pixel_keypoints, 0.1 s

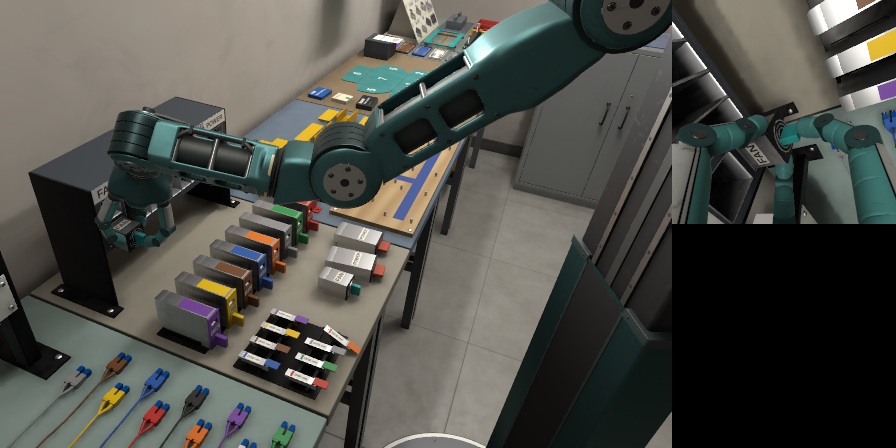R -327 16 844, -29 73 62, 14 67 -72, 33, tips 0 -26 151, 19 11 150, -24 14 152. Base. Camera 684, 7 -81 -58

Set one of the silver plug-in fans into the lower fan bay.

R301425504299498497295522510t500525488i476486486m530479479 B500500500
